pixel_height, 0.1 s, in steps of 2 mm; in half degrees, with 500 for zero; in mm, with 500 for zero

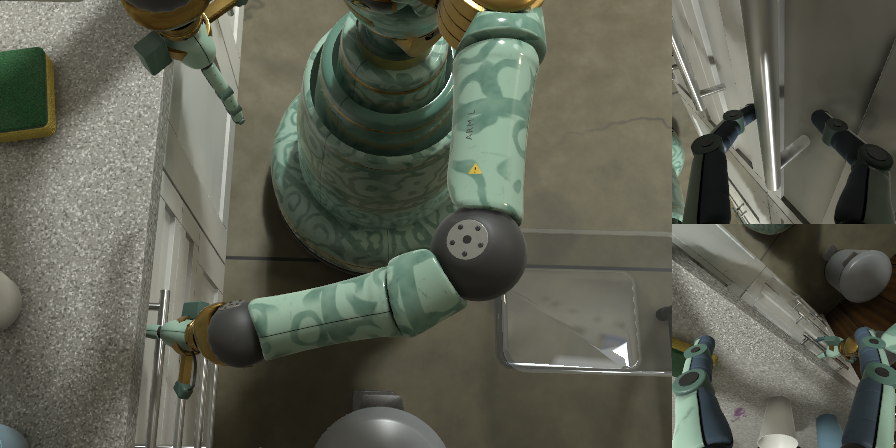R -126 615 319, 0 100 0, 69 0 -73, 83, tips 0 -49 96, 0 49 97. L -223 882 125, -71 70 8, -70 -71 8, 32, tips 0 23 96, 0 -20 99. Camera 1677, -1 96 29, 100 1 0

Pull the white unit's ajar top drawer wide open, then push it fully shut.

R201079531500500500500 L156336397500500500532t500514499i500482498
